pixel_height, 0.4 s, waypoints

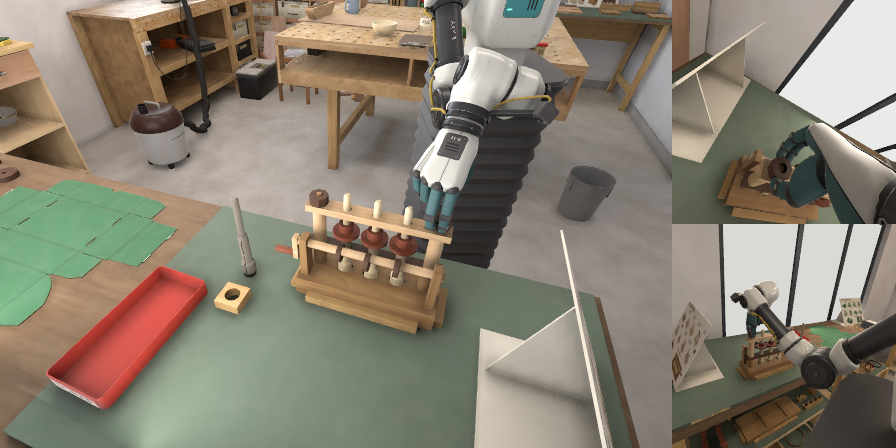R 180 371 457, 1 100 -1, -54 0 -84, 27, tips 15 26 124, 24 68 126, 6 69 125, -10 42 56, -22 42 51. Base. Camera 607, 0 65 76, 100 -1 0

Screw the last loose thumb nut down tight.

R442217236501609500485t502518494i499490497m500490496r500501499l501499500 B500500500
